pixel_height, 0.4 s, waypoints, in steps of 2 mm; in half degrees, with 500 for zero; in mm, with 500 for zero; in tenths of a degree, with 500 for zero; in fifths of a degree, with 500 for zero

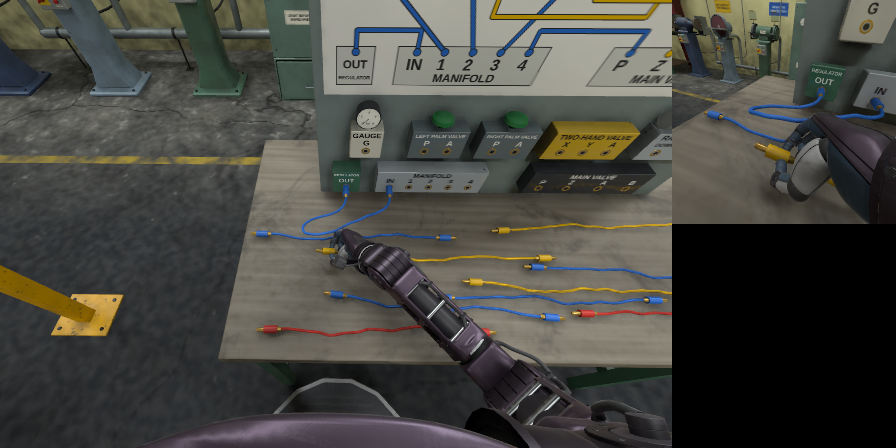R -14 609 329, -58 82 4, 4 -3 100, 3, tips 14 28 90, 15 49 92, 6 38 53, -9 36 47, -18 35 43. Base. Head 2 56. Camera 1446, 0 83 56, 100 0 0

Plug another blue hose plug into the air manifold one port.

R316259402500499499497t503523484i506476482m500500500r501499500l500500500 B500501500
